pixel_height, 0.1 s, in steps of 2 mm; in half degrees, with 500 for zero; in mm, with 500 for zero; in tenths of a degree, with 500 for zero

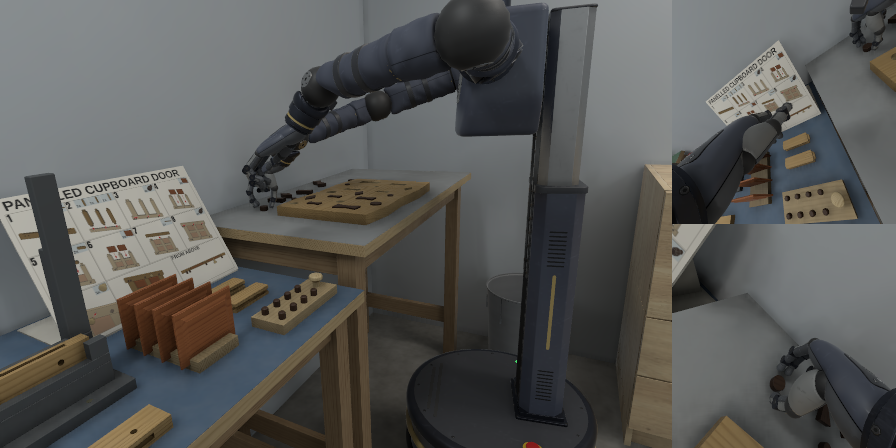R -232 269 1233, -5 100 1, -95 -5 29, 34, tips 15 22 124, 23 70 126, 6 71 125, -10 41 66, -22 39 60. L -122 160 864, 0 100 0, 95 0 -30, 0, tips 64 -96 80, 23 -81 105, 5 -84 111, -13 -78 106, -32 -69 91. Base. Camera 1133, -1 27 96, 100 5 0

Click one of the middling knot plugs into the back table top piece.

R263204429500501500497t500503500i500500500m500499500r500500500l500500500 L281188486t499500500i500500500m500500500r500500500l500499501 B500500500
